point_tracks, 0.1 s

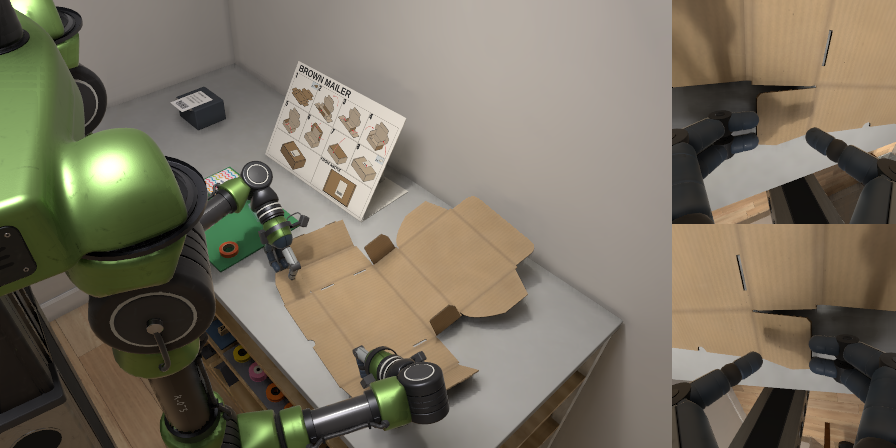R 69 326 1122, -17 50 85, 49 79 -37, 42, tips 0 -28 129, 12 31 131, -12 31 131. L -115 120 1345, 17 88 44, 49 31 -81, 43, tips 0 29 129, 12 -31 131, -12 -31 131. Base. Camera 1839, 0 -73 -68
0: (384.1, 370.6, 1.020)
1: (361.7, 373.8, 1.133)
2: (377.7, 402.0, 1.110)
3: (0.000, -0.028, 0.129)
4: (0.012, 0.031, 0.131)
5: (-0.012, 0.031, 0.131)
10: (275.8, 229.3, 1.292)
11: (292.3, 278.9, 1.319)
12: (281.2, 268.8, 1.370)
13: (0.000, 0.029, 0.129)
14: (0.012, -0.031, 0.131)
15: (-0.012, -0.031, 0.131)
base: (0.000, 0.000, 0.000)

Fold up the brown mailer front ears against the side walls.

0: (381.9, 359.7, 1.013)
1: (360.2, 365.1, 1.124)
2: (371.7, 386.0, 1.109)
3: (0.000, -0.029, 0.129)
4: (0.012, 0.024, 0.129)
5: (-0.012, 0.024, 0.129)
10: (277.4, 225.2, 1.272)
11: (293.2, 274.8, 1.301)
12: (285.1, 268.0, 1.339)
14: (0.012, -0.023, 0.129)
15: (-0.012, -0.023, 0.130)
